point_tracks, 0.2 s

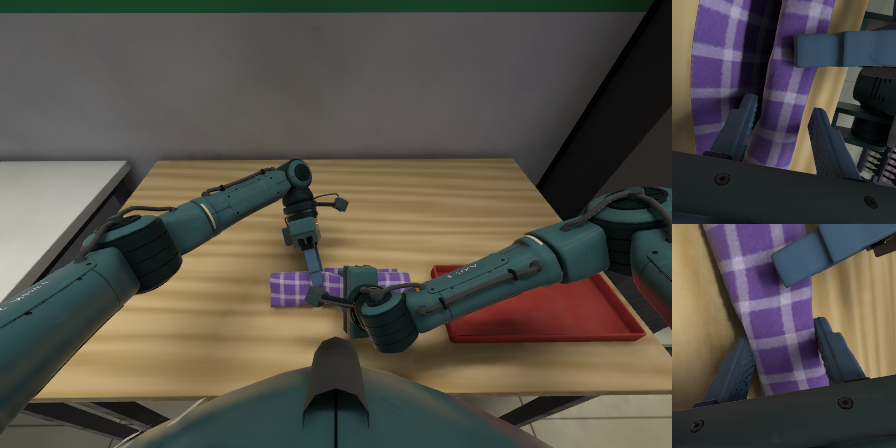R 16 129 568, -25 2 97, 0 -100 2, 51. L -37 107 575, 25 97 2, 0 2 -100, 45. Base. Head 0 46. Camera 1333, 0 -70 -72
0: (364.2, 302.6, 0.452)
1: (343.1, 305.0, 0.567)
2: (343.2, 269.6, 0.568)
10: (302.4, 218.6, 0.573)
11: (315.9, 279.5, 0.543)
12: (317.9, 272.8, 0.608)
base: (0.000, 0.000, 0.000)
head: (0.000, 0.798)

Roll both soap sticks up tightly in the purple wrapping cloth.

0: (364.0, 290.5, 0.455)
1: (343.7, 303.1, 0.564)
2: (343.4, 272.2, 0.575)
10: (297.1, 208.8, 0.553)
11: (311.5, 272.1, 0.536)
12: (314.2, 261.0, 0.607)
